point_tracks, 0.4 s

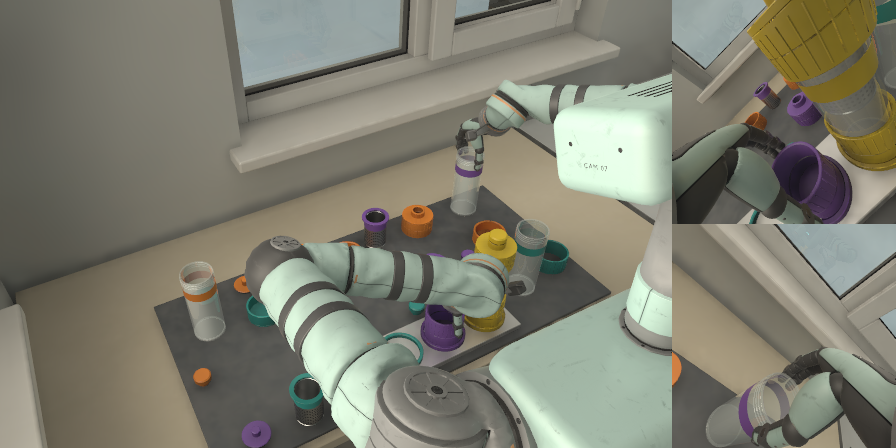R 285 -143 1293, 2 76 65, -31 -61 73, 52, tips 12 5 104, 18 70 105, 3 70 105. L 185 155 1051, 9 73 68, 45 58 -68, 80, tips 13 7 104, 18 -87 105, 3 -85 105. Base. Camera 886, -3 -76 -65
0: (475.4, 106.4, 1.215)
1: (476.4, 165.3, 1.266)
2: (460.5, 147.3, 1.319)
3: (0.012, 0.005, 0.104)
4: (0.018, 0.070, 0.105)
5: (0.003, 0.070, 0.105)
10: (444.1, 265.2, 0.969)
11: (458.5, 332.4, 1.017)
12: (425.7, 293.5, 1.085)
13: (0.013, 0.007, 0.104)
14: (0.018, -0.087, 0.105)
15: (0.003, -0.085, 0.105)
base: (0.000, 0.000, 0.000)

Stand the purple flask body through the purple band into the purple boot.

0: (475.6, 105.0, 1.212)
1: (474.9, 162.1, 1.269)
2: (462.2, 147.8, 1.311)
3: (0.013, 0.016, 0.104)
4: (0.018, 0.063, 0.104)
5: (0.004, 0.066, 0.104)
10: (444.3, 263.9, 0.968)
11: (458.9, 331.5, 1.015)
12: (425.7, 292.2, 1.083)
14: (0.018, -0.086, 0.105)
15: (0.003, -0.086, 0.105)
